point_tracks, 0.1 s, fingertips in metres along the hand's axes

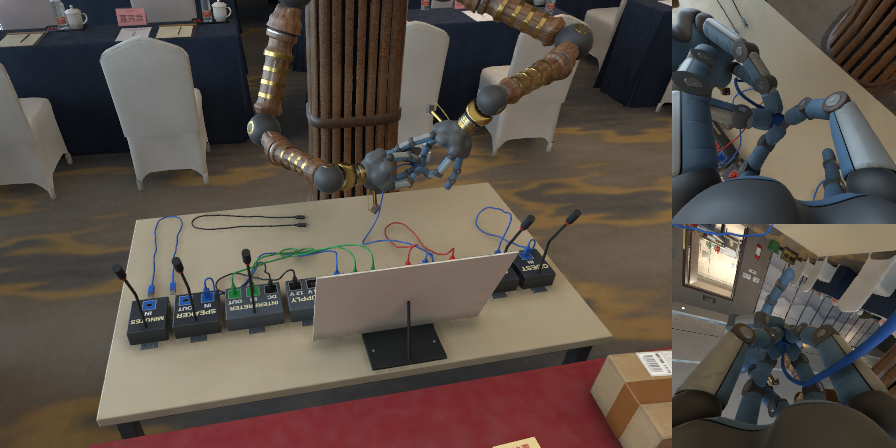R 234 -172 1513, 90 -17 40, -36 -81 46, 9, tips 0 -15 178, 15 1 178, -1 13 178, -12 -1 177. L 255 -162 1533, -59 61 53, -10 -70 70, 8, tips 0 15 162, 115 0 177, -3 -13 161, -115 0 177. Base. Camera 965, 0 -80 -60
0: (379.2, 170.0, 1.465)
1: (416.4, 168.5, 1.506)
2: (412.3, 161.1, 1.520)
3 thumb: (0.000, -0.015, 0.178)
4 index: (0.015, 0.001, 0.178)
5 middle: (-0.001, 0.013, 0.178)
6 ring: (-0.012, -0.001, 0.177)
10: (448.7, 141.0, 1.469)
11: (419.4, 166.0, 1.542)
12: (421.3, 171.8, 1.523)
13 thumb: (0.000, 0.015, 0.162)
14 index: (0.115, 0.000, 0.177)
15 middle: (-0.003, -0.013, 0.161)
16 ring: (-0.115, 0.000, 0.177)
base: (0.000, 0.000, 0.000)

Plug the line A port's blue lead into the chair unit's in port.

0: (379.2, 169.9, 1.465)
1: (415.9, 167.2, 1.508)
2: (412.9, 162.0, 1.517)
3 thumb: (0.000, 0.009, 0.163)
4 index: (-0.018, 0.000, 0.154)
5 middle: (0.000, -0.020, 0.153)
6 ring: (0.019, 0.000, 0.154)
10: (448.5, 141.2, 1.470)
11: (419.1, 166.0, 1.544)
12: (421.3, 172.3, 1.523)
13 thumb: (0.000, 0.016, 0.161)
15 middle: (-0.003, -0.015, 0.160)
